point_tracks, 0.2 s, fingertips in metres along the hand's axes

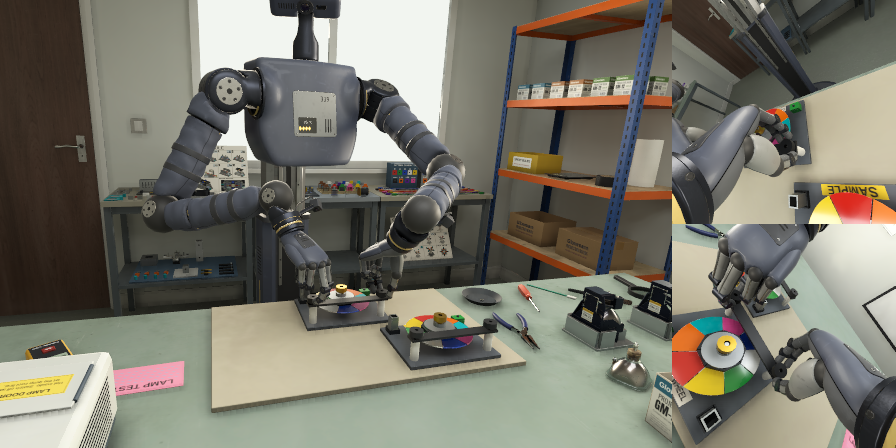R -48 149 886, -3 97 24, 72 19 -67, 22, tips 14 28 124, 25 64 126, 6 65 125, -9 40 61, -21 40 55. L 103 146 930, -3 97 24, 60 22 -77, 21, tips 18 -29 124, 24 -64 125, 6 -66 125, -10 -40 63, -21 -40 57. Base. Camera 444, 3 -97 -24
0: (313.1, 239.2, 0.857)
1: (305.5, 290.8, 0.900)
2: (319.0, 296.8, 0.872)
3 thumb: (0.014, 0.028, 0.124)
4 index: (0.025, 0.064, 0.126)
5 middle: (0.006, 0.065, 0.125)
6 ring: (-0.009, 0.040, 0.061)
7 little: (-0.021, 0.040, 0.055)
10: (385.1, 236.9, 0.901)
11: (388.0, 292.1, 0.914)
12: (375.4, 285.8, 0.946)
13 thumb: (0.018, -0.029, 0.124)
14 index: (0.024, -0.064, 0.125)
15 middle: (0.006, -0.066, 0.125)
16 ring: (-0.010, -0.040, 0.063)
17 little: (-0.021, -0.040, 0.057)
base: (0.000, 0.000, 0.000)

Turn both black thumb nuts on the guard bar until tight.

0: (313.6, 239.6, 0.858)
1: (304.8, 290.8, 0.902)
2: (319.7, 297.5, 0.871)
3 thumb: (0.014, 0.027, 0.124)
4 index: (0.024, 0.066, 0.126)
5 middle: (0.006, 0.068, 0.126)
10: (384.8, 236.8, 0.900)
11: (388.5, 292.3, 0.912)
12: (374.7, 285.4, 0.947)
13 thumb: (0.017, -0.027, 0.124)
14 index: (0.024, -0.066, 0.125)
15 middle: (0.006, -0.067, 0.125)
